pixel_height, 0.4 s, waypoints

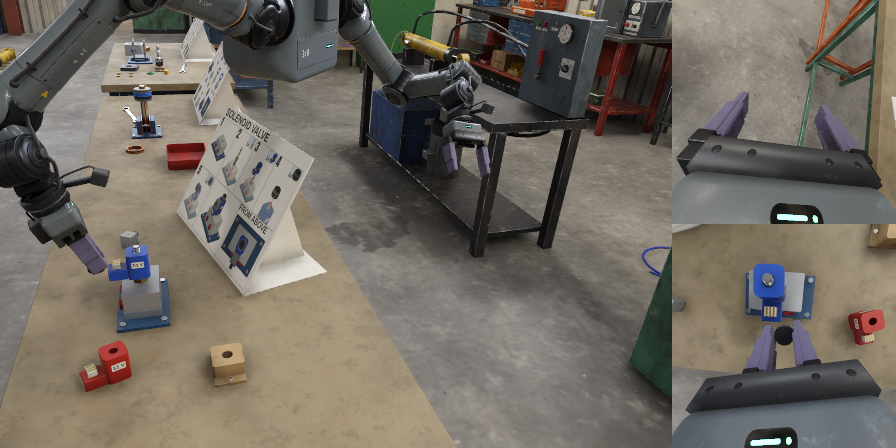R -391 496 803, 34 92 20, 51 -1 -86, 27. L 363 490 1305, 12 73 -68, -91 -19 -37, 94. Base. Camera 619, 2 45 89, 100 -5 0

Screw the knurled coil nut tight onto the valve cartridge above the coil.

R122224176502471500473 L468168129 B500500500
